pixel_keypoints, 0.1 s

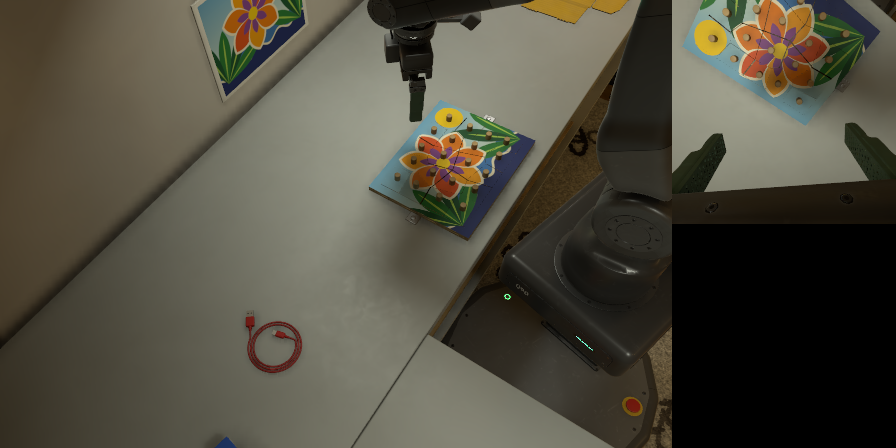R 131 -234 995, 8 54 84, 6 83 -55, 110. Base. Camera 937, -8 -55 -83

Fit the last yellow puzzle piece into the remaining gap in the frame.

R575212497568259497578337497 B500500500
